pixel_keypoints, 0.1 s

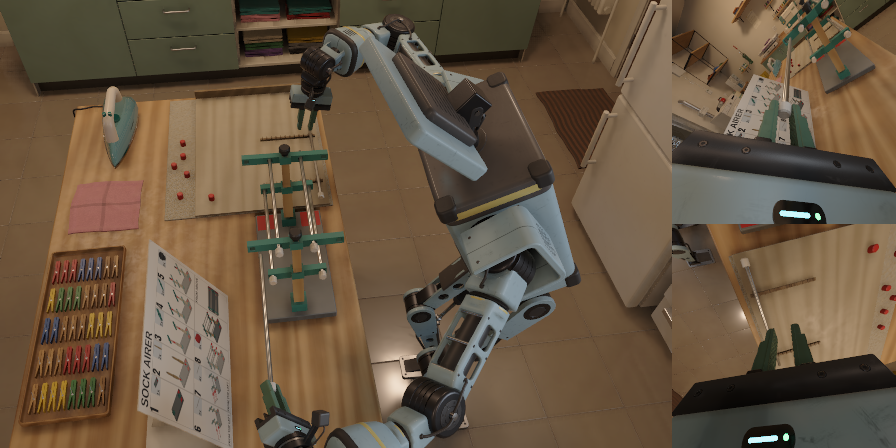R -89 -284 1795, -20 67 72, -97 -2 -25, 21. L -124 318 1196, -36 -59 72, 56 48 68, 17. Base. Camera 1384, 2 -65 -76

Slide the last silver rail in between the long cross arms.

R474306535477356534464356535 L454824500437748495432743505 B500500500
